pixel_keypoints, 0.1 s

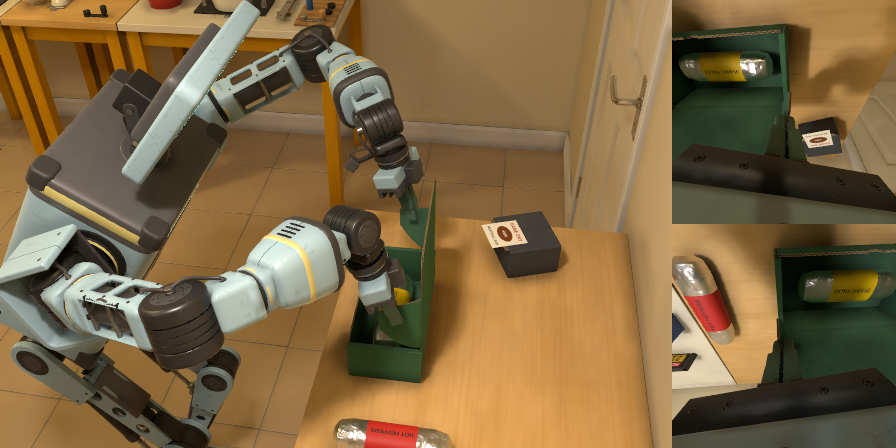R 102 158 1314, 37 72 59, 0 -63 77, 2. L 153 -22 1517, 34 81 48, 46 -59 67, 2. Base. Camera 1132, -5 -77 -63

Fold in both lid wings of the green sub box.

R529555514555635510556624506 L550416496572486496571492498 B500500500
